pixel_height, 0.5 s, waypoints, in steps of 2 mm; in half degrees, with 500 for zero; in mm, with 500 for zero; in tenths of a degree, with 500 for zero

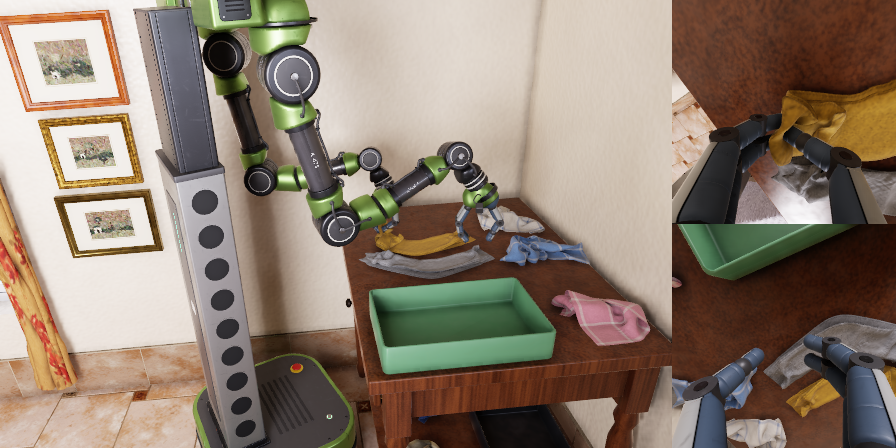R 346 639 1210, 0 100 0, -98 0 19, 43, tips 0 -31 145, 12 30 147, -12 30 146. L 109 731 1464, -14 99 7, 86 16 -48, 0, tips 0 5 141, 12 -7 144, -12 -6 144. Base. Camera 1542, -2 43 90, 100 5 0

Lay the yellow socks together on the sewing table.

R476235451500500500501t500500500i500500500m500501500 L370226404493500487500t500480487i500517491m500517491 B500500500
